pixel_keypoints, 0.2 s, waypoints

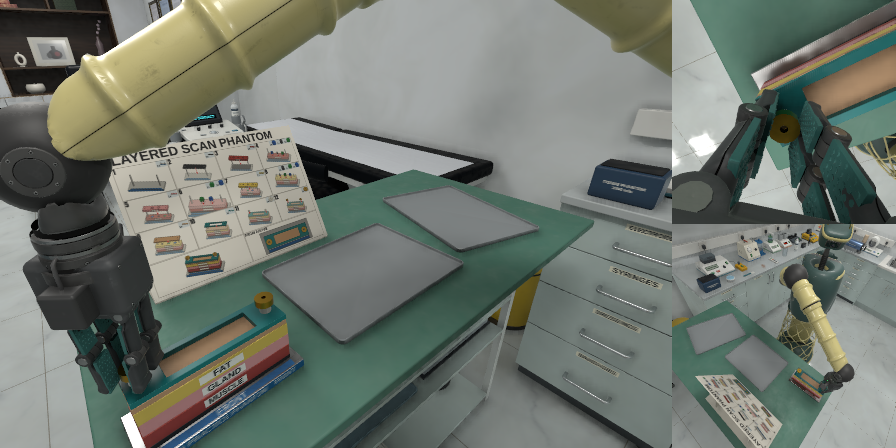R -228 154 383, 2 89 45, 100 -2 0, 22. Camera 431, -2 -90 -44

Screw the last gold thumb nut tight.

R259570499268705499319704500
